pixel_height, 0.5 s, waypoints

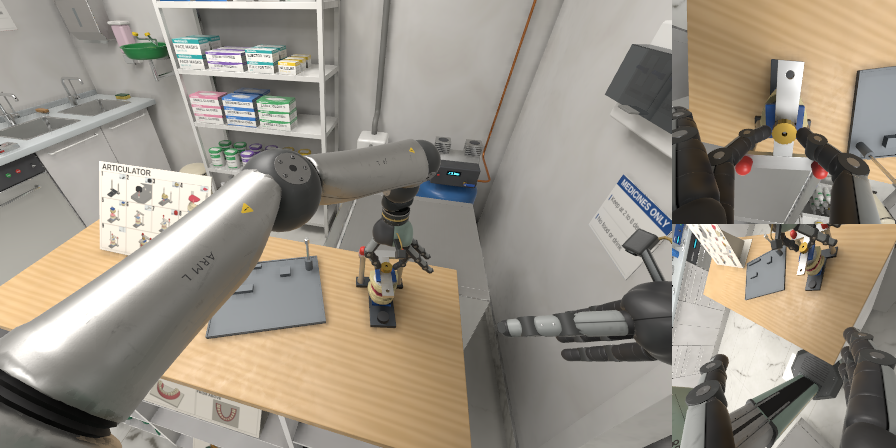R 260 331 197, -57 74 35, 82 52 23, 126, tips 0 -75 145, 23 74 147, 0 74 147, -23 74 147. L 129 537 509, 0 100 0, -100 0 4, 28, tips 0 23 145, 23 -100 131, 0 -22 147, -23 -103 129. Base. Camera 695, 0 62 78, 100 0 0

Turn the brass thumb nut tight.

R545332364 L386263158500500500479t500479491i500509507m500531486r500510508 B500500500
